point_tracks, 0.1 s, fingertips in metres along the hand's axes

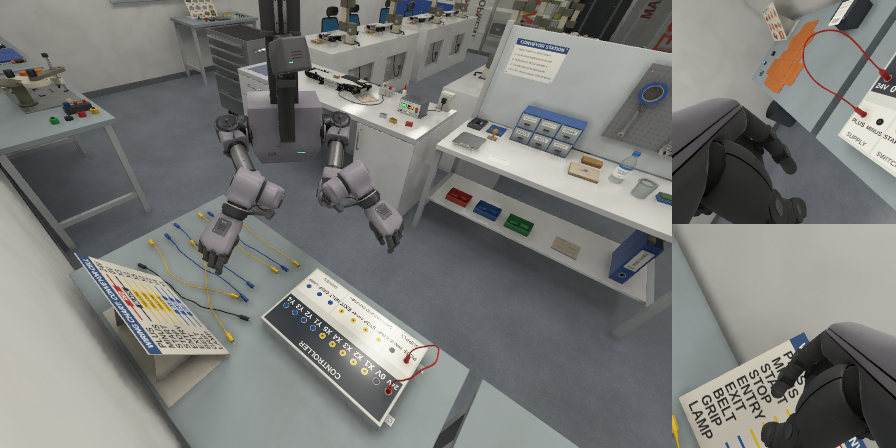R -301 107 787, -35 72 60, -22 56 -80, 12, tips 15 28 125, 22 65 125, 5 44 74, -11 40 66, -27 38 59. L 148 61 877, 24 66 71, -59 -48 65, 11, tips 15 -28 125, 22 -65 125, 5 -43 74, -11 -40 66, -27 -38 60. Base. Camera 936, 6 -73 -68
0: (226.1, 231.5, 0.716)
1: (223.3, 259.9, 0.800)
2: (216.9, 267.9, 0.775)
3 thumb: (0.015, 0.028, 0.125)
4 index: (0.022, 0.065, 0.125)
5 middle: (0.005, 0.044, 0.074)
6 ring: (-0.011, 0.040, 0.066)
7 little: (-0.027, 0.038, 0.059)
10: (380.3, 216.1, 0.792)
11: (382.0, 241.3, 0.887)
12: (389.4, 246.9, 0.866)
13 thumb: (0.015, -0.028, 0.125)
14 index: (0.022, -0.065, 0.125)
15 middle: (0.005, -0.043, 0.074)
16 ring: (-0.011, -0.040, 0.066)
17 little: (-0.027, -0.038, 0.060)
base: (0.000, 0.000, 0.000)

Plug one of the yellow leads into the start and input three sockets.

0: (226.4, 231.6, 0.716)
1: (223.5, 259.9, 0.800)
2: (217.2, 267.9, 0.775)
3 thumb: (0.015, 0.027, 0.124)
6 ring: (-0.012, 0.040, 0.066)
7 little: (-0.027, 0.037, 0.059)
10: (380.4, 216.0, 0.792)
11: (382.1, 241.3, 0.887)
12: (389.5, 246.9, 0.867)
16 ring: (-0.012, -0.040, 0.066)
17 little: (-0.027, -0.038, 0.059)
base: (-0.038, 0.030, -0.082)
